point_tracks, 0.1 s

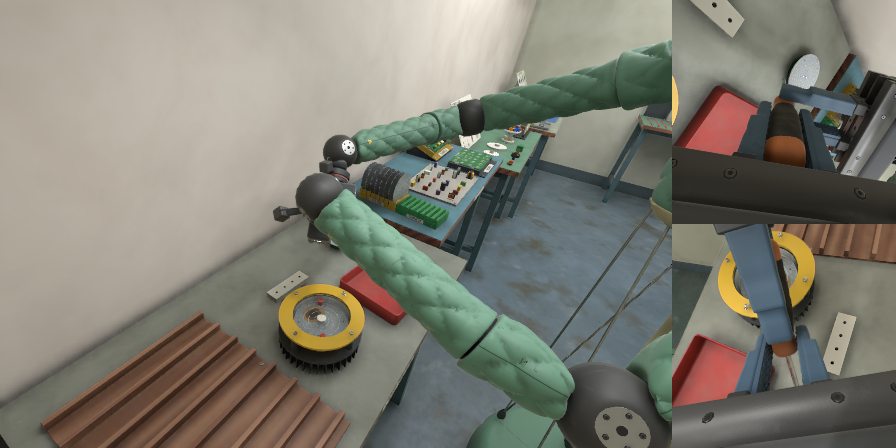R -23 15 856, -16 96 -22, -99 -15 7, 25. L -25 12 829, 2 28 96, 16 -95 28, 27. Base. Camera 658, 9 -84 -53
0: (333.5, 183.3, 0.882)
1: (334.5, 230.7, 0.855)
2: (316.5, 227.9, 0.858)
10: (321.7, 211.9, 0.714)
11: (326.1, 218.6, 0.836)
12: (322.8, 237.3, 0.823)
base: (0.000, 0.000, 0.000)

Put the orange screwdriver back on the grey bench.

0: (333.6, 183.1, 0.882)
1: (333.1, 230.4, 0.855)
2: (317.6, 227.9, 0.858)
10: (321.9, 211.7, 0.714)
11: (325.3, 223.6, 0.832)
12: (323.9, 231.7, 0.826)
